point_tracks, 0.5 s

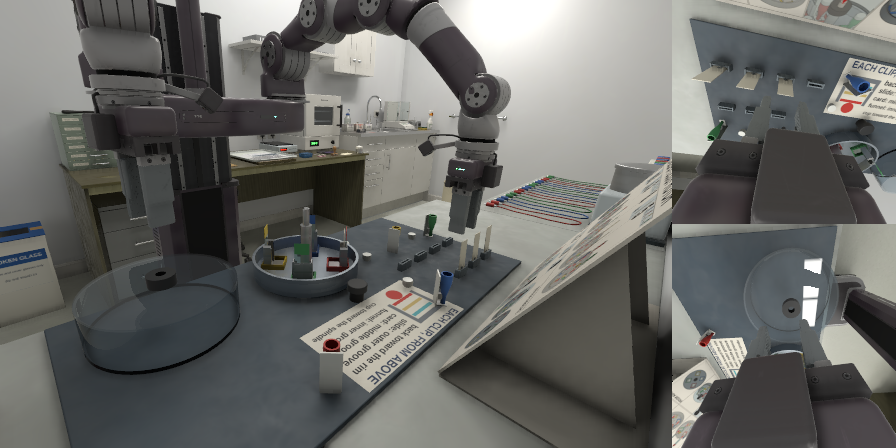R -230 -16 403, -3 94 34, -79 -23 57, 43. L 238 -1 610, -3 94 34, -71 22 -67, 37. Base. Camera 1129, 3 -94 -34
0: (132.4, 107.2, 0.362)
1: (161.8, 215.4, 0.385)
2: (138.1, 204.8, 0.421)
10: (473.0, 158.2, 0.570)
11: (454.9, 226.0, 0.591)
12: (468.3, 219.5, 0.629)
base: (0.000, 0.000, 0.000)

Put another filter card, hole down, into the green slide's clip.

0: (132.7, 107.4, 0.362)
1: (162.2, 215.6, 0.384)
2: (138.5, 205.0, 0.421)
10: (473.1, 159.1, 0.569)
11: (455.1, 227.0, 0.590)
12: (468.5, 220.4, 0.628)
